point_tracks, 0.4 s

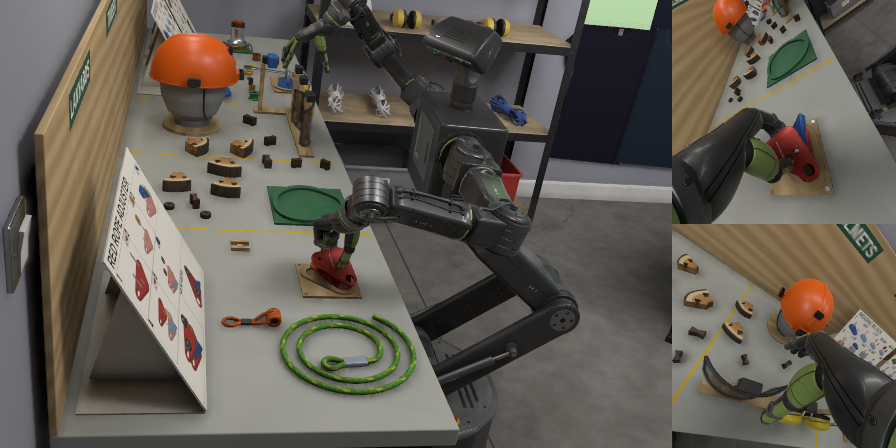R -84 -443 2191, -13 89 43, -99 -11 -5, 96, tips 15 -12 123, 21 106 124, 4 106 125, -13 107 122, -28 104 102. L 2 74 1572, -14 88 46, 44 47 -77, 26, tips 15 -33 122, 23 -79 125, 6 -71 124, -10 -43 56, -22 -41 51. Base. Camera 1659, 12 -89 -44
0: (310.0, 22.7, 2.139)
1: (325.7, 68.0, 2.194)
2: (284.8, 62.9, 2.188)
3: (0.015, -0.012, 0.123)
4: (0.021, 0.106, 0.124)
5: (0.004, 0.106, 0.125)
6: (-0.013, 0.107, 0.122)
7: (-0.028, 0.104, 0.102)
10: (344.6, 206.7, 1.517)
11: (341.2, 265.3, 1.554)
12: (331.1, 253.8, 1.590)
13: (0.015, -0.033, 0.122)
14: (0.023, -0.079, 0.125)
15: (0.006, -0.071, 0.124)
16: (-0.010, -0.043, 0.056)
17: (-0.022, -0.041, 0.051)
base: (0.000, 0.000, 0.000)

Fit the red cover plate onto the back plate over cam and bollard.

0: (309.8, 22.7, 2.138)
1: (325.5, 68.0, 2.193)
2: (284.6, 62.9, 2.187)
10: (344.3, 208.3, 1.515)
11: (339.4, 264.7, 1.559)
12: (333.1, 257.4, 1.582)
13: (0.017, -0.050, 0.117)
14: (0.022, -0.063, 0.123)
15: (0.006, -0.061, 0.121)
17: (-0.021, -0.041, 0.051)
